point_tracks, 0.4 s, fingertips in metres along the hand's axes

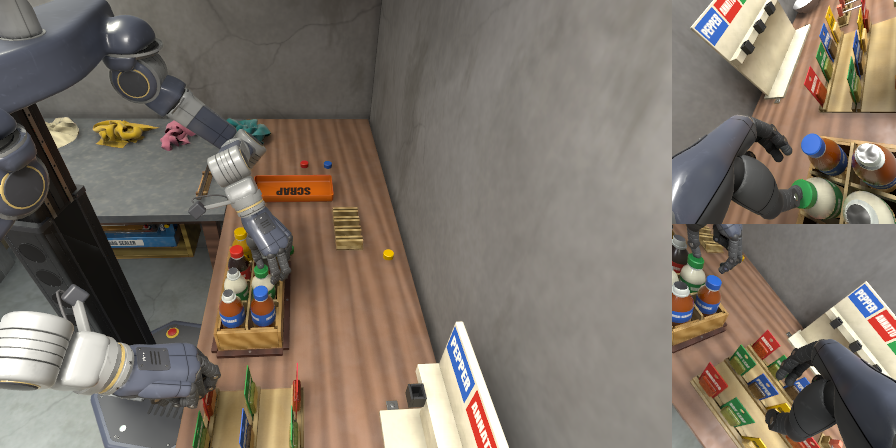R -230 250 598, -4 75 65, 91 -25 34, 37, tips 15 21 125, 23 73 125, 6 73 126, -10 40 66, -21 39 60. L -147 101 869, -4 75 66, -73 -47 50, 38, tips 15 -21 124, 23 -74 126, 7 -73 125, -10 -41 65, -21 -39 59. Base. Camera 834, 4 -75 -66
0: (161.7, 345.6, 0.519)
1: (161.3, 397.7, 0.588)
2: (201.0, 382.6, 0.608)
3 thumb: (0.015, 0.021, 0.125)
4 index: (0.023, 0.073, 0.125)
5 middle: (0.006, 0.073, 0.126)
6 ring: (-0.010, 0.040, 0.066)
7 little: (-0.021, 0.039, 0.060)
10: (262.9, 228.5, 0.790)
11: (259.0, 262.5, 0.883)
12: (276.1, 276.5, 0.855)
13 thumb: (0.015, -0.021, 0.124)
14 index: (0.023, -0.074, 0.126)
15 middle: (0.007, -0.073, 0.125)
16 ring: (-0.010, -0.041, 0.065)
17 little: (-0.021, -0.039, 0.059)
base: (0.000, 0.000, 0.000)

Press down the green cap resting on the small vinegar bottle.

0: (161.2, 345.0, 0.519)
1: (160.8, 397.2, 0.588)
2: (200.7, 382.1, 0.608)
3 thumb: (0.015, 0.021, 0.124)
5 middle: (0.006, 0.074, 0.126)
10: (263.3, 234.6, 0.800)
11: (259.6, 267.5, 0.894)
12: (276.5, 281.5, 0.865)
16 ring: (-0.010, -0.040, 0.066)
17 little: (-0.021, -0.039, 0.060)
